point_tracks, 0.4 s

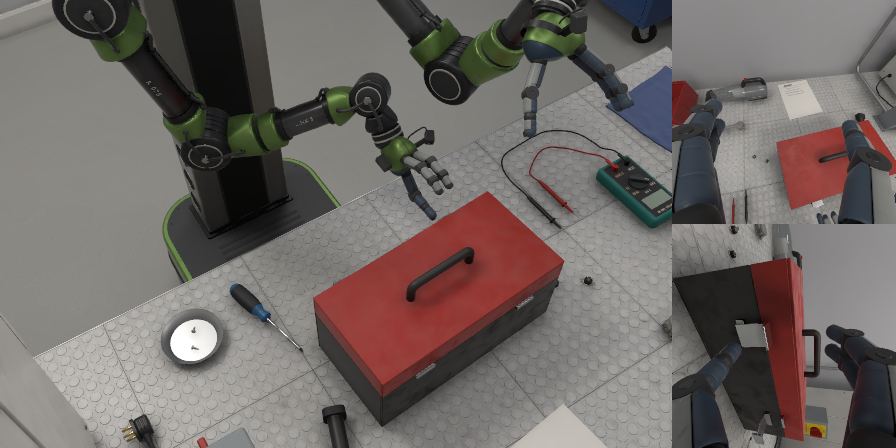R 189 -48 1388, 57 75 -34, 6 -45 -89, 94, tips 0 -57 146, 12 54 147, -12 54 147. L 352 -162 1072, 29 96 -2, -95 28 -12, 126, tips 0 75 145, 12 -74 147, -12 -74 147. Camera 1251, -4 -60 -80
0: (396.9, 152.3, 1.428)
1: (429.3, 211.6, 1.439)
2: (440.4, 182.8, 1.337)
3: (0.000, -0.057, 0.146)
4: (0.012, 0.054, 0.147)
5: (-0.012, 0.054, 0.147)
10: (550.7, 34.7, 1.075)
11: (529.2, 125.9, 1.064)
12: (619.9, 99.4, 1.081)
13: (0.000, 0.075, 0.145)
14: (0.012, -0.074, 0.147)
15: (-0.012, -0.074, 0.147)

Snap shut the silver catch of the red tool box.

0: (381.2, 109.7, 1.396)
1: (412.4, 168.3, 1.442)
2: (418.4, 155.1, 1.323)
3: (0.000, -0.060, 0.146)
4: (0.012, 0.058, 0.147)
5: (-0.012, 0.058, 0.147)
10: (550.5, 34.4, 1.075)
11: (529.0, 125.6, 1.064)
12: (619.7, 99.1, 1.081)
